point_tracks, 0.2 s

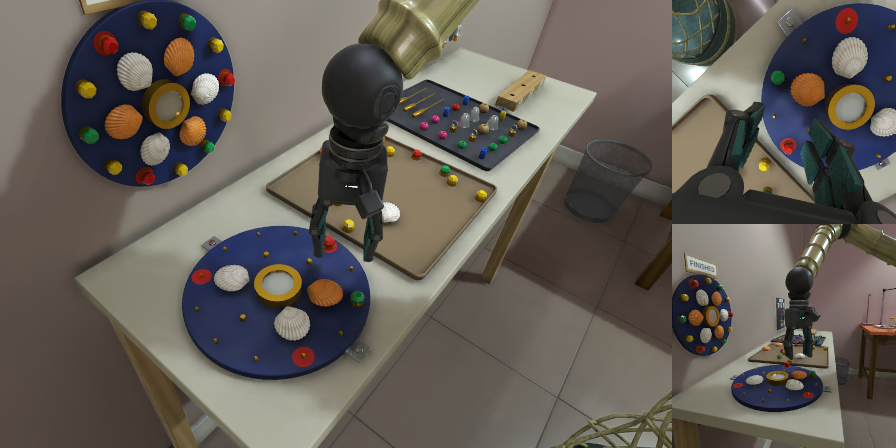R 12 22 627, -7 73 68, -100 -9 0, 57. Base. Camera 523, 6 -73 -69
0: (351.5, 169.9, 0.545)
1: (370.6, 240.6, 0.627)
2: (316.7, 235.9, 0.627)
base: (0.000, 0.000, 0.000)

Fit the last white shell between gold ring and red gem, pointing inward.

0: (369.5, 150.5, 0.583)
1: (385.4, 220.2, 0.663)
2: (334.6, 214.3, 0.665)
base: (0.000, 0.000, -0.001)
